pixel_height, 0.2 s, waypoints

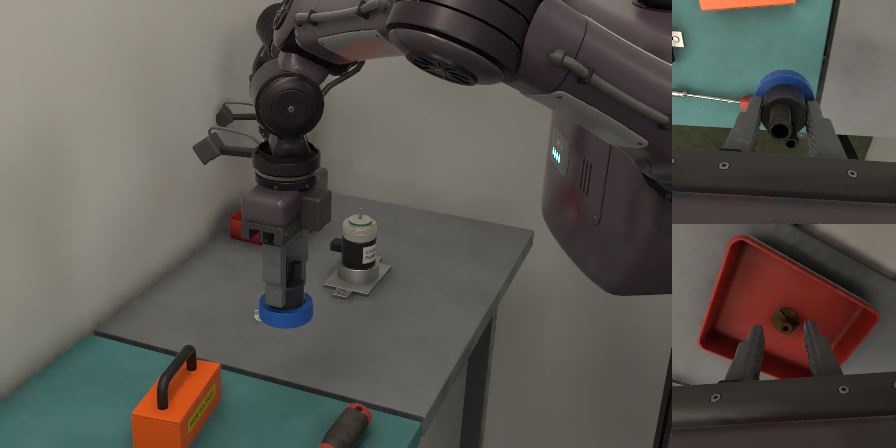R -75 621 1454, 0 100 -1, -12 1 99, 36. L -40 493 933, 0 100 0, 40 0 91, 38. Base. Camera 668, 1 41 91, 100 -3 0

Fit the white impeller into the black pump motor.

R277191076501499500500 L285284175500500501490 B500500500
